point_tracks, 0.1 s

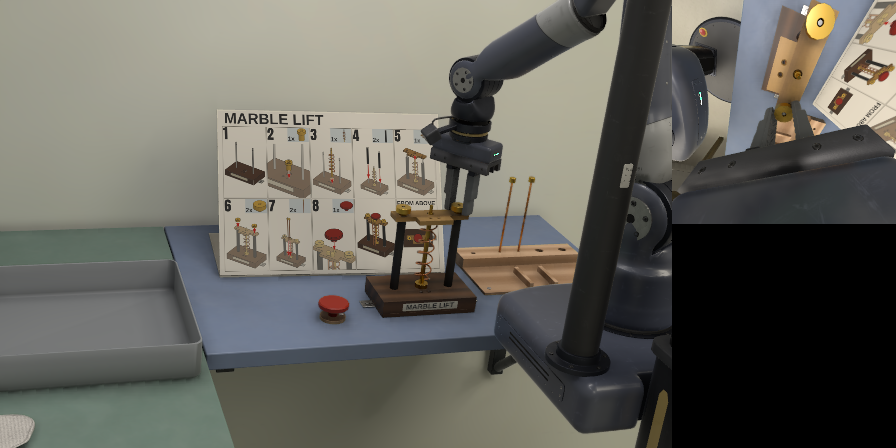R 210 -33 1750, -8 92 38, -78 -30 55, 24. Base. Camera 805, 9 -92 -38
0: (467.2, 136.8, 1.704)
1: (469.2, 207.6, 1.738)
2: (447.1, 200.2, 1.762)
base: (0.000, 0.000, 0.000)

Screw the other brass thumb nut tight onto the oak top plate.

0: (467.5, 137.1, 1.704)
1: (463.6, 208.3, 1.734)
2: (452.7, 200.0, 1.766)
